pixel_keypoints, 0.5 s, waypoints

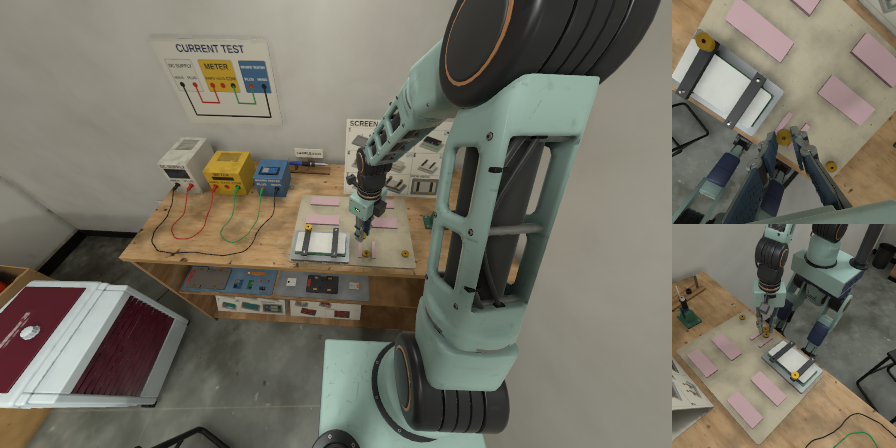R 88 29 730, 0 62 78, 67 -58 46, 24. Base. Camera 689, 0 -63 -78

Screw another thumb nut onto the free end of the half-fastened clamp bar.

R482486472483528475487516476 B500500500
